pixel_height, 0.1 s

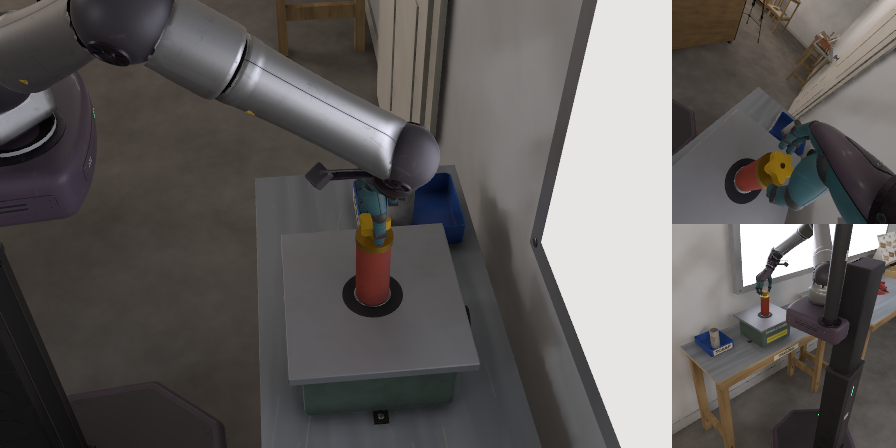R 45 789 830, 1 100 0, -14 0 99, 53, tips 15 13 124, 24 81 126, 6 81 125, -10 40 66, -22 39 59. Camera 1098, -1 69 72, 100 1 0

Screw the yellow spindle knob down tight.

R374220308500430501501t500499500i500501500m500501500r500500500l500500500
